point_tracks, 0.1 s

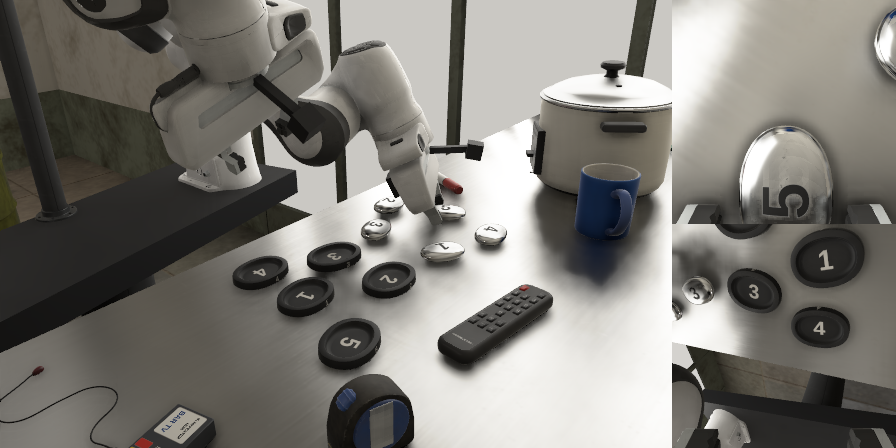R -86 -93 646, 15 67 73, -67 60 -42, 64. L 165 -28 932, 45 84 29, -21 42 -89, 62. Camera 387, -4 -91 -42
0: (230.3, 47.5, 0.559)
1: (285.9, 122.3, 0.664)
2: (232.2, 162.2, 0.628)
10: (404.8, 141.6, 0.897)
11: (433.7, 216.0, 0.896)
12: (436.2, 196.6, 0.969)

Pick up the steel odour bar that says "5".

10: (404.7, 141.5, 0.897)
11: (433.8, 215.2, 0.899)
12: (436.0, 197.2, 0.966)
